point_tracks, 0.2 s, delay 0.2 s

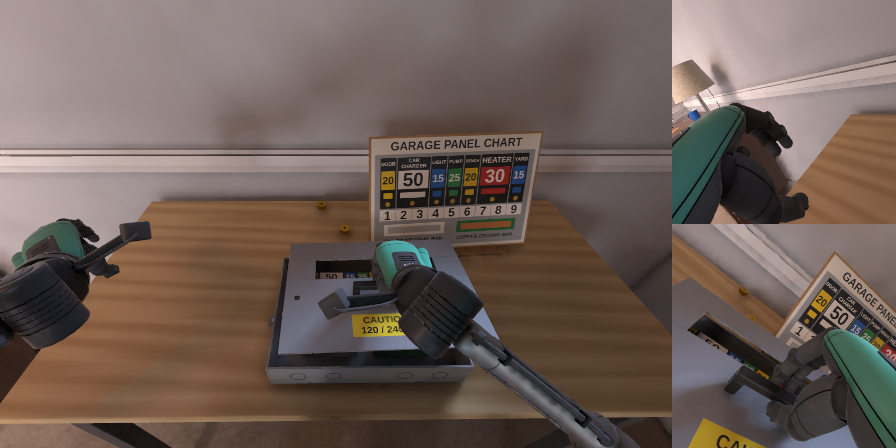R 80 101 501, -1 53 85, -1 -85 53, 9, tips 15 31 124, 24 55 125, 6 56 125, -10 42 56, -22 42 51. L -386 50 477, -20 29 94, 69 72 -7, 48, tips 15 -15 124, 24 -78 125, 6 -78 125, -10 -40 66, -21 -39 60. Base. Camera 553, 1 -74 -67
0: (394.8, 250.4, 0.400)
1: (382.6, 290.4, 0.493)
2: (380.9, 274.0, 0.509)
3: (0.015, 0.031, 0.124)
4: (0.024, 0.055, 0.125)
5: (0.006, 0.056, 0.125)
6: (-0.010, 0.042, 0.056)
7: (-0.022, 0.042, 0.051)
10: (44.4, 235.2, 0.365)
11: (111.4, 268.8, 0.474)
12: (84.8, 238.5, 0.479)
13: (0.015, -0.015, 0.124)
14: (0.024, -0.078, 0.125)
15: (0.006, -0.078, 0.125)
16: (-0.010, -0.040, 0.066)
17: (-0.021, -0.039, 0.060)
base: (0.000, 0.000, 0.000)

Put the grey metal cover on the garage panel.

0: (378.0, 262.4, 0.404)
1: (368.7, 297.1, 0.500)
2: (367.8, 285.8, 0.511)
3: (0.017, 0.053, 0.116)
4: (0.022, 0.045, 0.121)
5: (0.005, 0.046, 0.120)
6: (-0.011, 0.042, 0.056)
10: (44.0, 235.4, 0.364)
11: (111.2, 268.9, 0.474)
12: (84.7, 238.6, 0.479)
14: (0.024, -0.077, 0.125)
17: (-0.021, -0.039, 0.059)
